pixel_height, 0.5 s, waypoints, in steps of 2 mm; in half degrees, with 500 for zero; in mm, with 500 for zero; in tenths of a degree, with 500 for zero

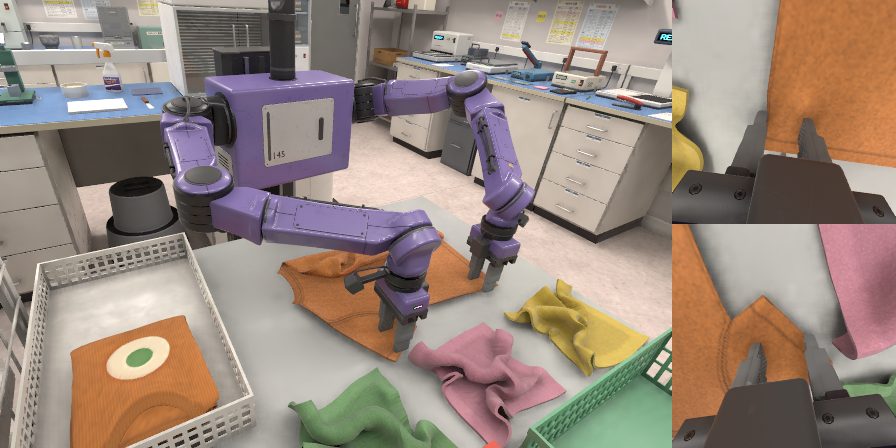R 133 524 500, 0 100 0, 41 0 -91, 42. L 351 524 671, 0 100 0, -41 0 91, 35. Base. Camera 1319, 3 51 86, 100 -5 0

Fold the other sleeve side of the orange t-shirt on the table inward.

R391332396501500500490 L479279395500500500490
